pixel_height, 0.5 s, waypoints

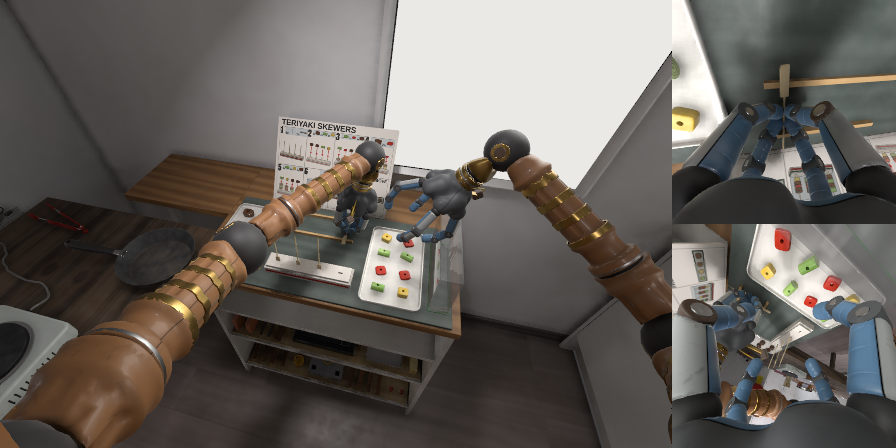R 191 567 580, -52 84 15, -40 -9 -91, 112, tips 0 -66 179, 66 0 179, 0 66 178, -66 0 178. L 41 727 715, -17 98 4, -85 -12 -51, 8, tips 0 14 179, 13 -1 179, 1 -14 179, -13 0 179. Base. Head 7 45. Camera 758, 0 71 71, 100 0 0

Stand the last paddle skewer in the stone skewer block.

R408220191500500500501t500500500i500500500m500500500r500500500 L348217072505499499492t500498499i497501499m500504499r503499498 B500500500
